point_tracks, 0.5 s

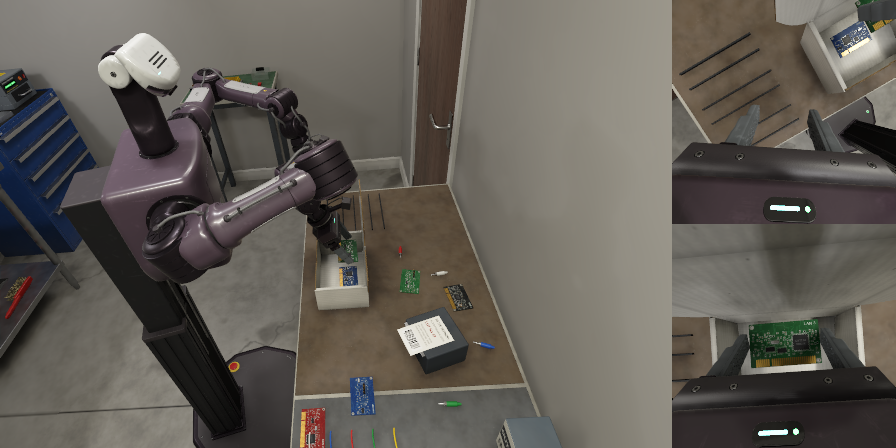R 34 67 1129, 55 62 56, 2 66 -75, 89. L -45 -124 1275, 40 81 43, -56 58 -59, 60. Base. Camera 929, -9 -75 -66
0: (323.2, 220.1, 1.061)
1: (345.9, 233.4, 1.170)
2: (347.6, 260.1, 1.088)
10: (305.4, 151.7, 1.223)
11: (314.0, 191.3, 1.251)
12: (328.2, 178.3, 1.298)
base: (0.000, 0.000, 0.000)

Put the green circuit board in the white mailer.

0: (324.2, 226.6, 1.079)
1: (346.7, 239.9, 1.184)
2: (348.0, 265.2, 1.107)
10: (305.4, 151.8, 1.223)
11: (314.0, 191.3, 1.251)
12: (328.2, 178.3, 1.298)
